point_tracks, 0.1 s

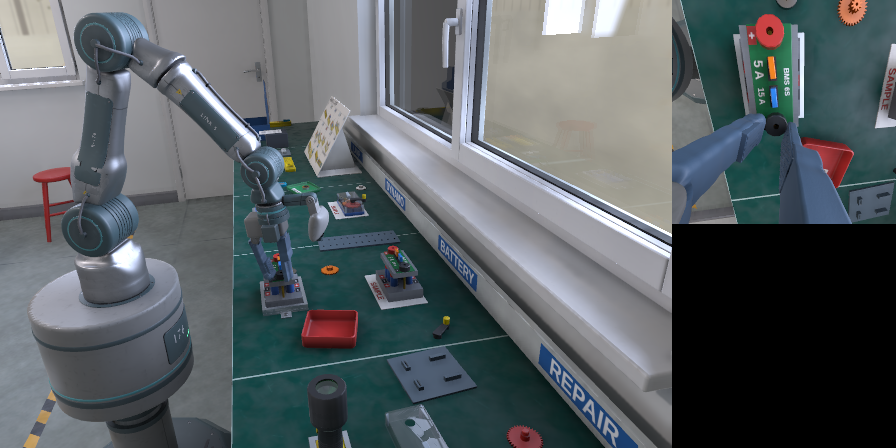R -114 112 1115, 15 92 37, 98 -7 -20, 24. Base. Camera 629, -5 -92 -39
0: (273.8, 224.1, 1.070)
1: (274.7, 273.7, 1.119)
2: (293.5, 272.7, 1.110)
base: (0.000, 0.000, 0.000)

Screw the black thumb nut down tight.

0: (271.5, 223.9, 1.072)
1: (272.0, 272.0, 1.128)
2: (289.4, 276.3, 1.095)
